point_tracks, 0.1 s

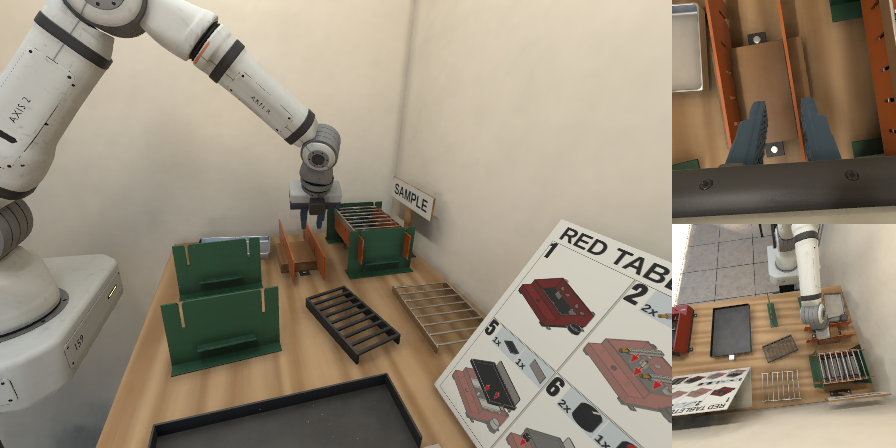R -60 -3 783, -14 65 75, 98 -3 21, 27. Camera 1258, 4 -93 -37
0: (315.1, 185.9, 0.693)
1: (300.9, 222.2, 0.778)
2: (319.9, 221.7, 0.788)

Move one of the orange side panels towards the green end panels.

0: (320.1, 191.3, 0.716)
1: (304.5, 226.1, 0.799)
2: (322.7, 224.8, 0.812)
